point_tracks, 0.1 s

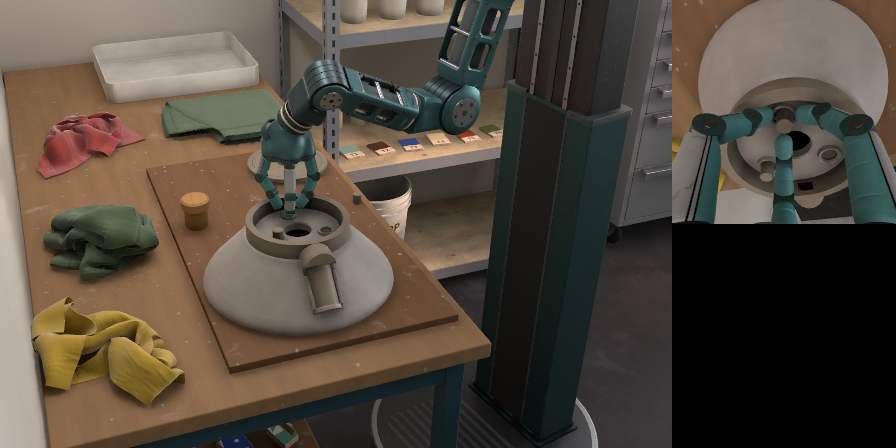R -83 -36 1515, -2 88 48, 91 21 -35, 28, tips 0 -22 152, 19 11 152, -20 12 153. Base. Camera 1673, 0 -87 -50
0: (287.1, 140.1, 1.458)
1: (275.8, 200.1, 1.524)
2: (300.1, 205.6, 1.507)
3: (0.000, -0.022, 0.152)
4: (0.019, 0.011, 0.152)
5: (-0.020, 0.012, 0.153)
base: (0.000, 0.000, 0.000)

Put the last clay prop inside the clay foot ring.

0: (286.9, 138.9, 1.458)
1: (275.1, 198.9, 1.524)
2: (300.2, 204.5, 1.506)
3: (0.000, -0.024, 0.152)
4: (0.020, 0.011, 0.152)
